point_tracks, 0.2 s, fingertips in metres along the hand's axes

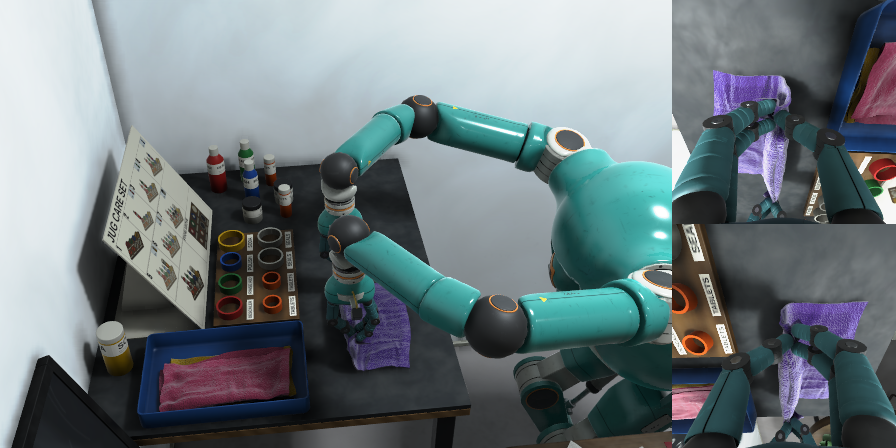R 11 85 1553, 2 80 60, 99 -9 8, 0, tips 0 2 143, 12 16 145, -12 15 146. L 27 204 1403, 2 79 62, -99 8 -7, 0, tips 0 -2 143, 12 -16 146, -12 -17 145. Base. Camera 1110, -3 -79 -61
0: (339.1, 217.7, 1.481)
1: (335.6, 263.7, 1.552)
2: (345.0, 262.8, 1.554)
3 thumb: (0.000, 0.002, 0.143)
4 index: (0.012, 0.016, 0.145)
5 middle: (-0.012, 0.015, 0.146)
10: (348.7, 284.0, 1.329)
11: (344.2, 330.8, 1.402)
12: (354.6, 329.8, 1.404)
13 thumb: (0.000, -0.002, 0.143)
14 index: (0.012, -0.016, 0.146)
15 middle: (-0.012, -0.017, 0.145)
base: (0.000, 0.000, 0.000)

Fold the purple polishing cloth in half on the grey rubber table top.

0: (344.3, 218.8, 1.483)
1: (340.7, 264.6, 1.555)
2: (350.1, 263.7, 1.556)
3 thumb: (0.000, 0.009, 0.139)
4 index: (0.012, 0.009, 0.143)
5 middle: (-0.012, 0.008, 0.143)
10: (349.6, 289.1, 1.335)
11: (345.1, 335.4, 1.408)
12: (355.4, 334.4, 1.409)
13 thumb: (0.000, -0.010, 0.138)
14 index: (0.012, -0.006, 0.142)
15 middle: (-0.012, -0.011, 0.143)
